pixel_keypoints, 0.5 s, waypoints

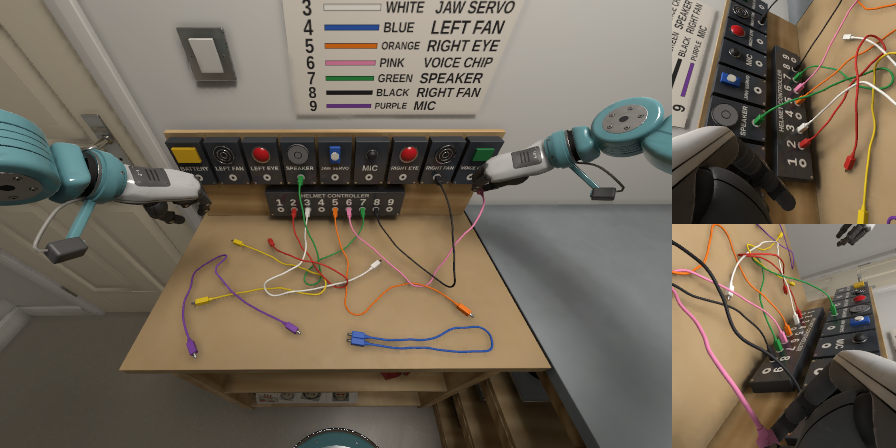R 332 -83 537, 2 24 97, -100 -3 3, 0, tips 15 36 124, 16 56 126, 6 36 72. L -268 -18 430, -24 38 89, -81 42 -40, 11, tips 15 -28 124, 15 -65 126, 7 -43 74. Base. Head 0 46. Camera 493, 0 -70 -72

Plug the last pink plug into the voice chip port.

R673393550642434538633433538t504526489i506472486m500500500 L327430502347488504362480499t500499501i500500500m500500500 B500500500 E501500
